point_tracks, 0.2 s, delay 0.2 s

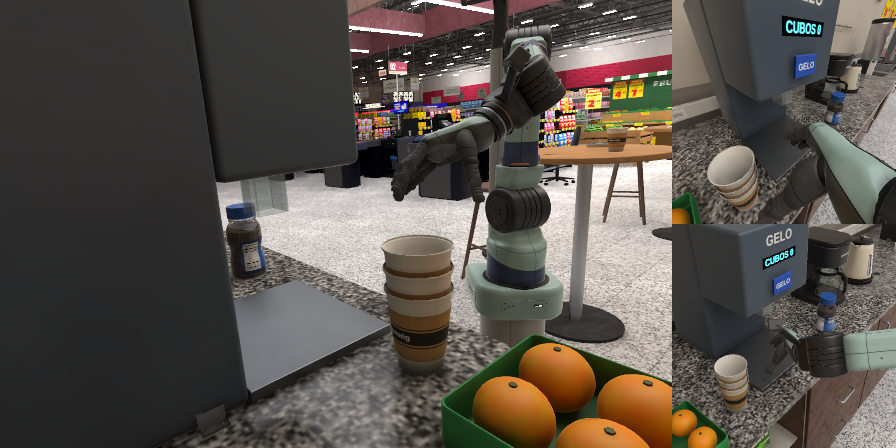R 149 -48 585, -25 91 -33, -92 -12 37, 96, tips 15 -12 123, 21 106 124, 4 106 125, -13 107 122, -28 104 102. Camera 318, -8 -97 -23
0: (448.4, 123.6, 0.625)
1: (476.8, 194.1, 0.563)
2: (397.3, 186.8, 0.606)
3: (0.015, -0.012, 0.123)
4: (0.021, 0.106, 0.124)
5: (0.004, 0.106, 0.125)
6: (-0.013, 0.107, 0.122)
7: (-0.028, 0.104, 0.102)

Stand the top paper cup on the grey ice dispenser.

0: (460.0, 139.7, 0.594)
1: (481.6, 210.6, 0.518)
2: (401.0, 203.7, 0.584)
